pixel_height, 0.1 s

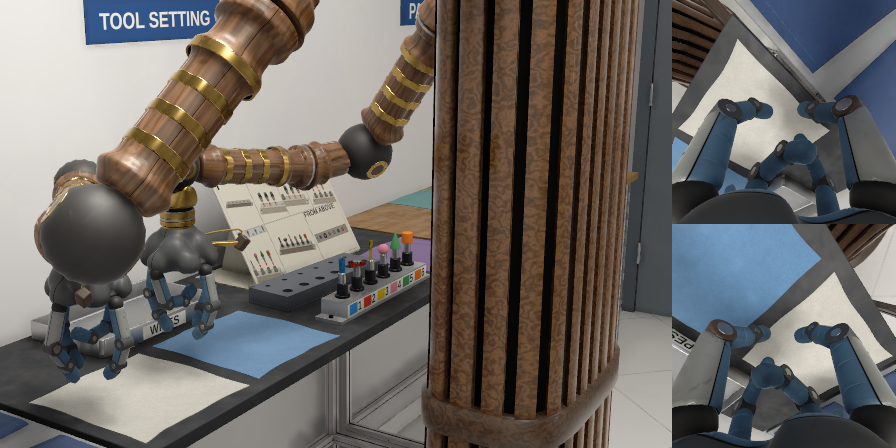R -270 561 1527, 0 100 0, -54 0 -84, 0, tips 0 -39 179, 34 0 179, 0 -26 113, -34 0 179. L -381 560 1355, 0 100 0, -55 0 -84, 0, tips 0 40 179, 35 0 179, 0 26 113, -35 0 179. Base. Camera 648, 0 24 97, 100 0 0

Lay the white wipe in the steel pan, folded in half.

R182334069t500500500i500500500m500500500r500500500 L093373070t500500500i500500500m500500500r500500500 B500500500
